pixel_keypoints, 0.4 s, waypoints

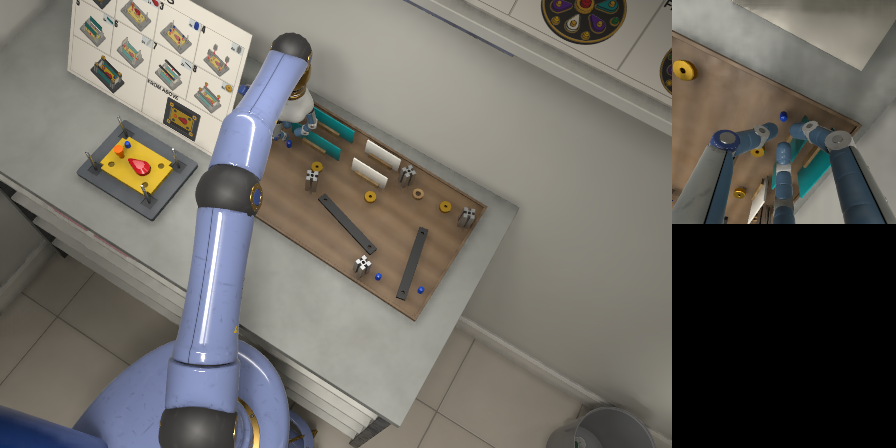R -98 -200 1345, -7 39 92, 61 -71 36, 17, tips 0 -17 146, 14 8 147, -14 8 146. Base. Camera 2079, 7 -40 -91

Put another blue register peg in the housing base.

R454319514449372514458358512t500499500i501500500m499501500
